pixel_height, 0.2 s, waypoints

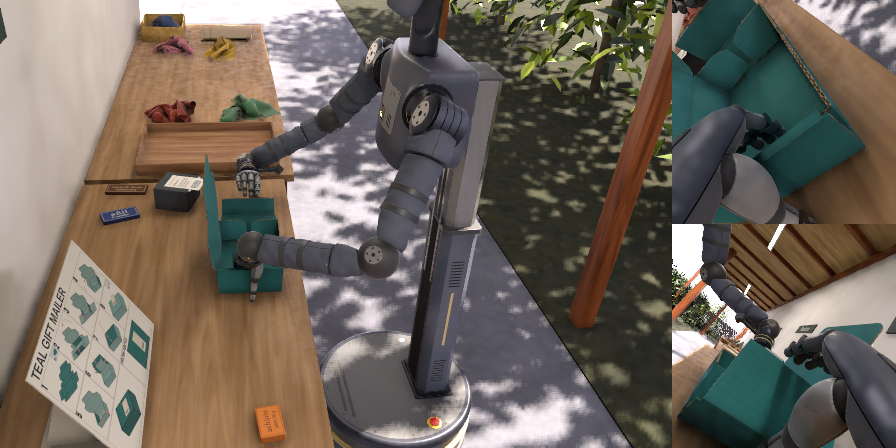R -198 966 1645, 9 54 -84, 12 -84 -53, 96, tips 15 -11 123, 21 105 124, 4 105 126, -12 106 122, -28 103 103. L -172 1046 1352, -8 100 0, 14 2 -99, 90, tips 15 6 125, 21 -99 126, 4 -99 125, -12 -99 121, -28 -98 106. Base. Camera 1062, 3 53 85, 100 -5 0

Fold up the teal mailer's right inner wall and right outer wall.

R253206105499500499500i500500500m500500500r500500500l500501500 L251288000494500497505t500500499i500499500m498492501r500500500l500499500 B500500500
